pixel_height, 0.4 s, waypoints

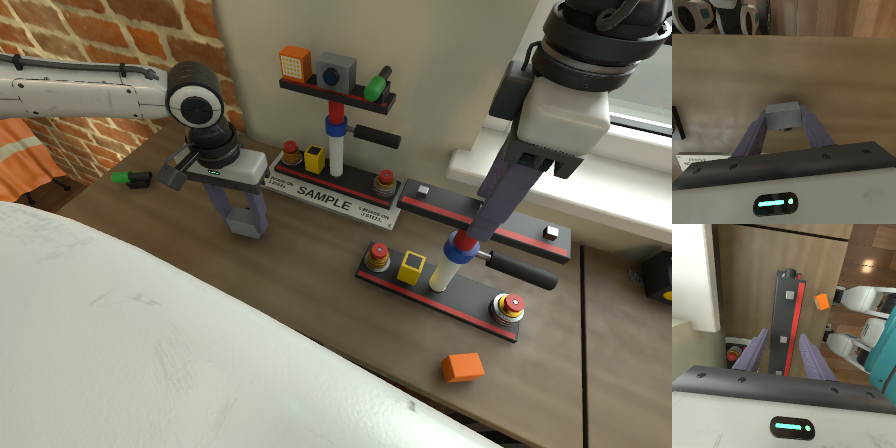R 178 284 228, -1 100 0, -44 -1 -90, 58. L -173 470 348, 0 100 0, -97 0 26, 57. Base. Head 28 54. Camera 514, 0 81 59, 100 0 0

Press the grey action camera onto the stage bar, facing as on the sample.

R505213258500531500489 L270204115500442500490 B500500500
